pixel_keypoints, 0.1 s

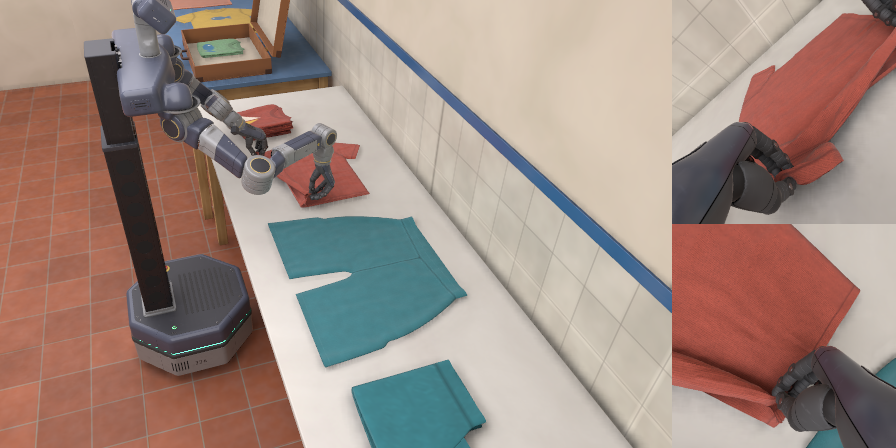R -91 -111 2064, -62 73 31, 72 36 60, 0, tips 17 52 119, 22 58 126, 3 54 125, -12 50 122, -27 52 110. L -301 -263 2234, 0 79 62, -95 20 -25, 0, tips 16 -41 123, 21 -57 125, 4 -55 125, -12 -51 121, -27 -53 110. Base. Camera 1226, 1 -79 -62

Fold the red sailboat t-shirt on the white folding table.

R494414500t503520488i497478490m501492496r500500500l500500500 L420348499418391497426390499t501491497i500507498m500503499r500499500l500499500
